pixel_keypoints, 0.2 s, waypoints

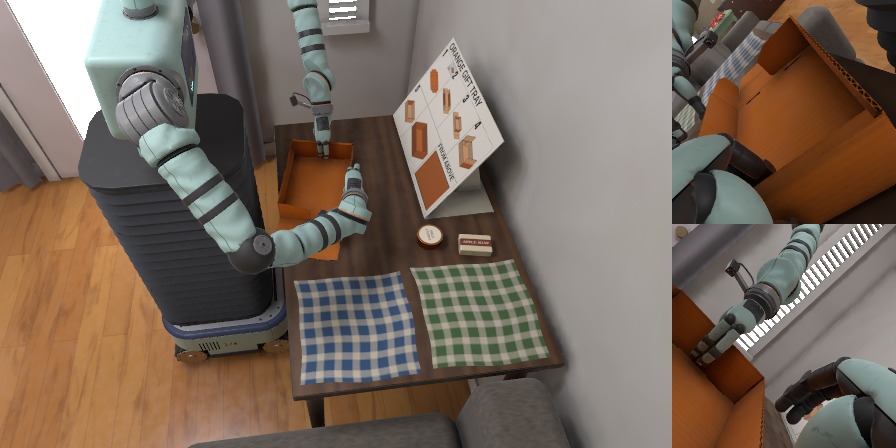R 44 -106 1341, 6 4 100, 8 -100 4, 50, tips 13 8 105, 17 71 106, 3 70 105. L -42 -207 1473, 0 61 79, -17 -78 60, 4, tips 10 -30 103, 17 -44 104, 4 -48 105. Base. Camera 1063, -1 -61 -79

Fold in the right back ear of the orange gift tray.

R518425507519453506521415506t500500500i500501500m500501500 L484346501484391499485396503t508472486i499516491m500512494 B500500500
